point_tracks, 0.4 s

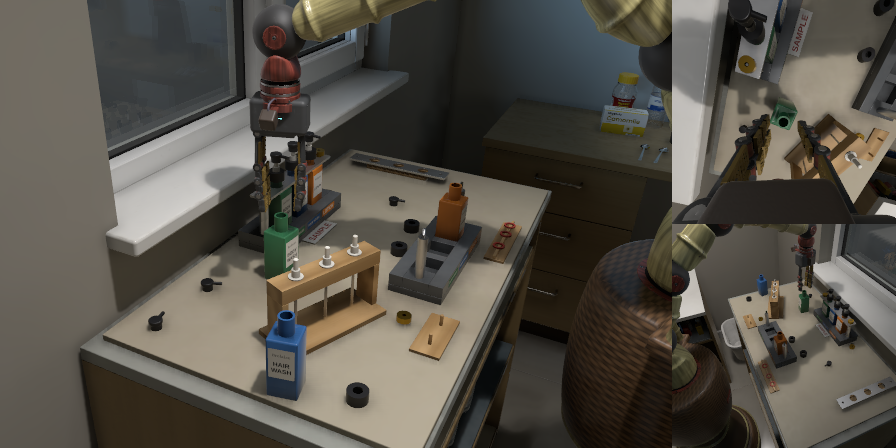R -94 -46 1109, -3 88 47, 99 8 -8, 44. Base. Camera 655, 3 -88 -47
0: (279.7, 129.9, 1.053)
1: (262.0, 194.9, 1.112)
2: (298.9, 197.6, 1.106)
base: (0.000, 0.000, 0.000)

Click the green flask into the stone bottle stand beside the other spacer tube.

0: (279.4, 152.3, 1.071)
1: (270.7, 215.6, 1.129)
2: (289.0, 217.1, 1.126)
